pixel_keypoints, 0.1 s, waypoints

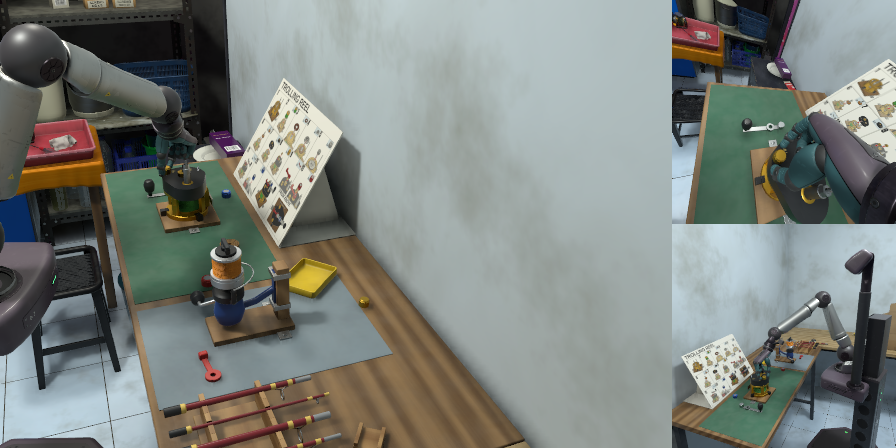R -402 -135 1608, -26 82 51, 23 -46 86, 18, tips 15 24 124, 16 69 126, 7 44 65, -10 42 58, -22 41 52. Base. Camera 794, 3 -88 -48

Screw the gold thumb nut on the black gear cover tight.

R333344501327419499336408502t500499500i500501500m499499508r500499505l501497505 B500500500
